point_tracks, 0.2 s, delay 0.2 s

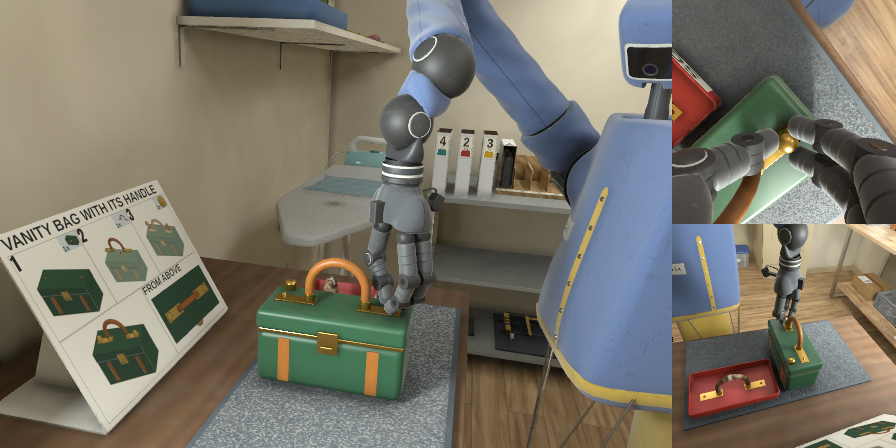R 88 111 853, -4 96 26, 53 24 -81, 7, tips 0 -16 176, 15 13 177, -15 16 178. Camera 496, 5 -96 -27
0: (397.9, 219.5, 0.821)
1: (386.9, 291.9, 0.864)
2: (397.8, 298.1, 0.842)
3: (0.000, -0.016, 0.176)
4: (0.015, 0.013, 0.177)
5: (-0.015, 0.016, 0.178)

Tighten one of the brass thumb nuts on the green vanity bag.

0: (399.6, 219.4, 0.821)
1: (394.2, 292.4, 0.863)
2: (393.5, 297.3, 0.843)
3: (0.000, -0.005, 0.172)
4: (0.015, 0.006, 0.175)
5: (-0.015, 0.007, 0.174)
